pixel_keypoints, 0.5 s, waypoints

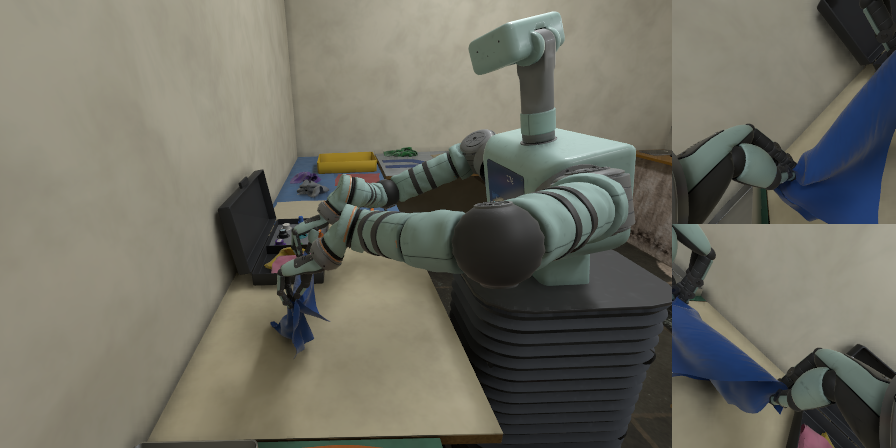R -83 84 875, -12 97 23, -99 -10 -10, 0, tips 13 35 105, 19 41 105, 4 38 105. L -86 152 703, -14 92 38, 99 13 5, 0, tips 11 -37 104, 18 -42 105, 3 -42 107. Base. Camera 548, -4 -93 -38

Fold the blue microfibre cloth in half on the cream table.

R492500517491569516483568516t503525489i496484492m500494496 L489558522487635520477633520t508463474i496528482m503518489 B500501500
